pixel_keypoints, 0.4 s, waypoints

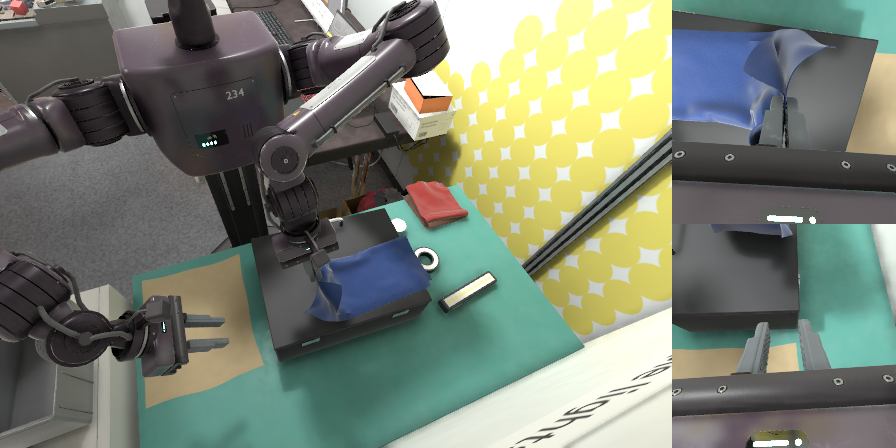R -208 192 580, 62 22 75, 36 77 -52, 28. L -44 102 672, 12 69 71, -93 33 -17, 3. Base. Camera 848, 6 -58 -82

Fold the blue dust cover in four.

R311662501380641501385680501 L467514500474575501483571499 B500500500
